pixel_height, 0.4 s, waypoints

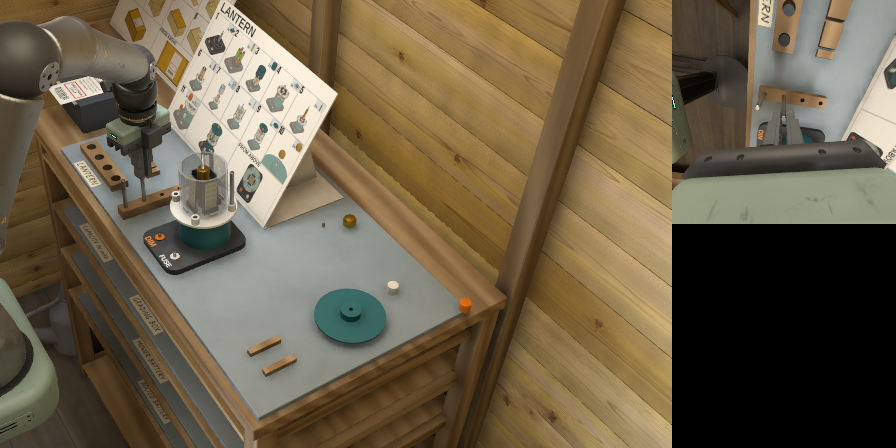R -282 990 1241, 0 100 0, 64 0 77, 6. Camera 1100, 5 66 75, 100 -8 0

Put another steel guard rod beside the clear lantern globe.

R145122232500519500494
